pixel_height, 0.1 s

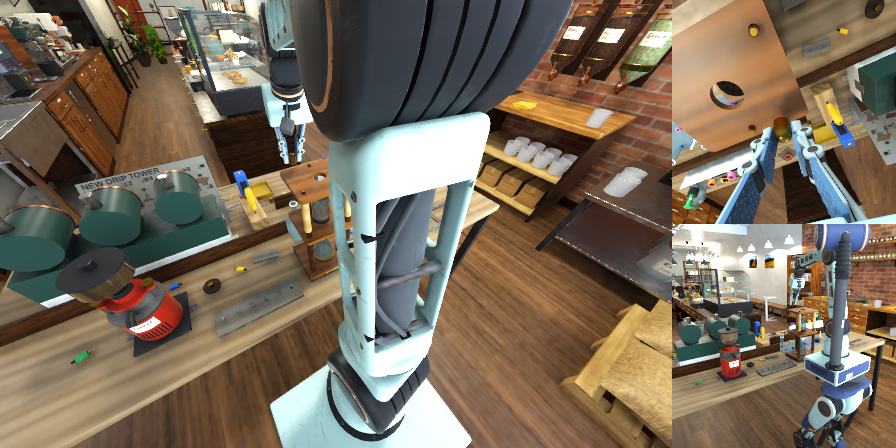R -120 295 564, -13 93 34, -94 -1 -35, 22. Base. Head -32 45. Camera 723, 0 71 71, 100 0 0

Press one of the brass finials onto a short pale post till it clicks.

R303151424507498502490 B500500500
